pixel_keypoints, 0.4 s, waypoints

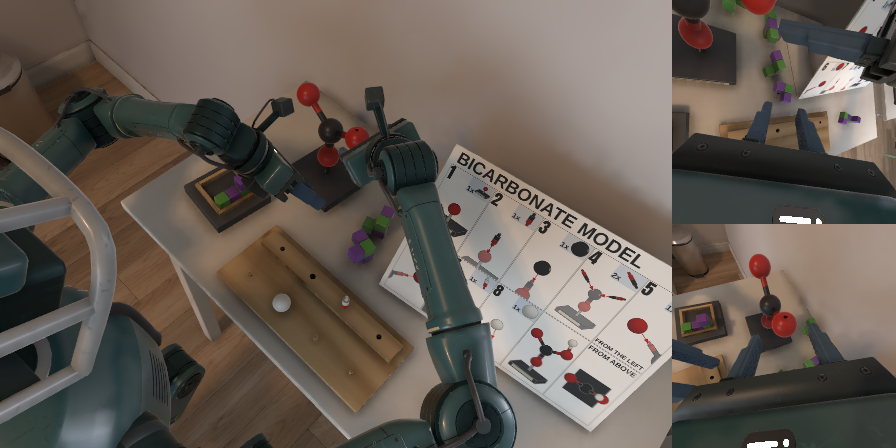R 47 -134 816, -20 -31 93, 86 -52 1, 64. L -41 -47 814, 61 40 68, 46 52 -72, 34. Base. Camera 839, 7 -53 -85

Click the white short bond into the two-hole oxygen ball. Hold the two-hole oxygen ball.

R549397500506397500549357500 L433497463488566469484524462 B500500500
